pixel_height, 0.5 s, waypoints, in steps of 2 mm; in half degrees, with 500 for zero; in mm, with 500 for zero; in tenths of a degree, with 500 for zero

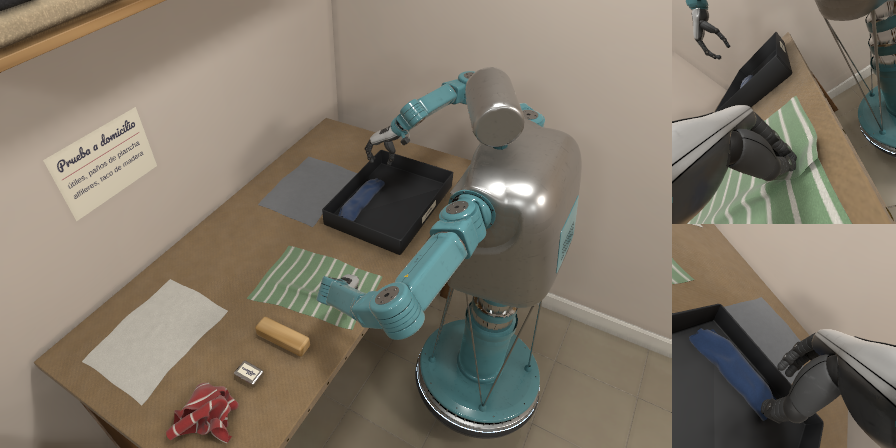R 99 1024 1429, 0 100 0, -92 0 40, 47, tips 15 16 124, 21 77 125, 4 78 125. L -19 1191 948, 2 100 9, -28 9 -96, 0, tips 13 -42 124, 19 -49 125, 5 -48 124. Base. Camera 2006, -4 68 74, 100 6 0

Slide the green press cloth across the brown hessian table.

R380159491500500500499t499500500i500500500m500500500 L360313407500509499500t504482493i501515493m499505498 B500500500
